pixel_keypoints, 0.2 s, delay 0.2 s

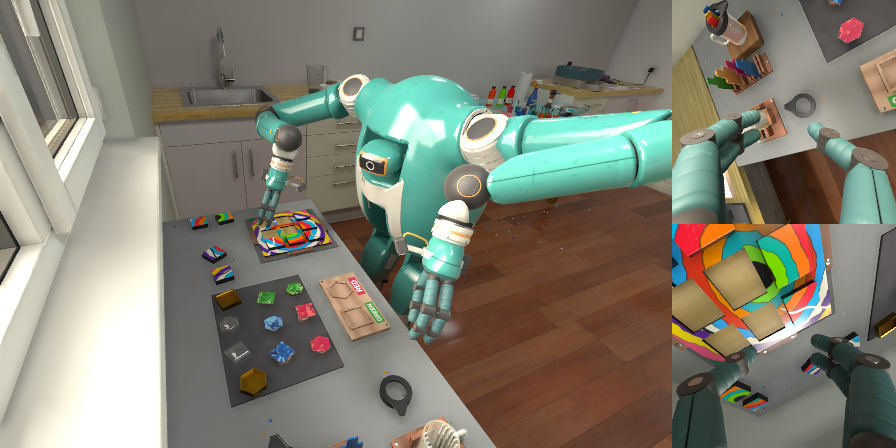R -201 -20 980, -31 91 26, 7 30 -95, 59, tips 0 -38 145, 12 37 147, -12 38 147. L 137 164 560, -30 94 14, 4 -13 99, 52, tips 0 35 145, 12 -34 146, -12 -34 146. Base. Camera 598, 6 -84 -54

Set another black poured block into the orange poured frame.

R414425518409478519390481514t500500500i500500500m500500500 L605545500t500501500i500500500m500500500 B500500500
